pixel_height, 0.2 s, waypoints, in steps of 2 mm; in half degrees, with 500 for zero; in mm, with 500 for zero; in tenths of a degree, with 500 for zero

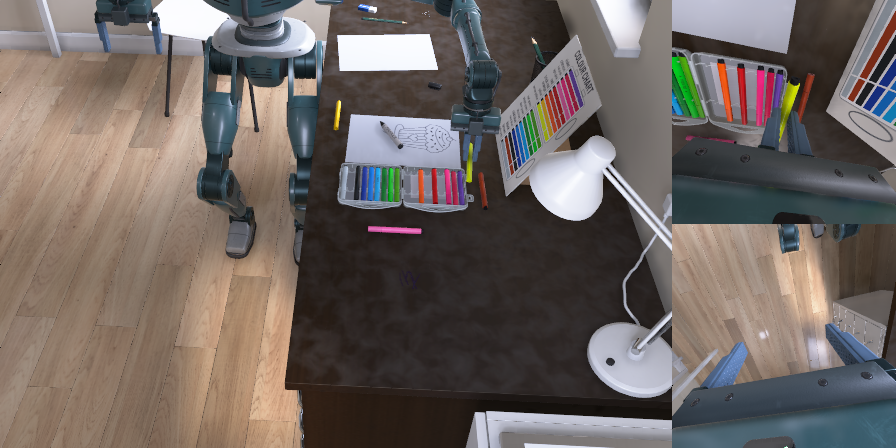R -464 873 1485, -1 100 1, 100 1 -6, 110. L 330 1092 1364, -1 99 -15, 99 -1 -14, 11. Base. Camera 1937, 0 70 72, 100 -1 0

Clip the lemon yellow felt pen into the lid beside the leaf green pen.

R132046532499500499500 L455156420491493501496 B500500500
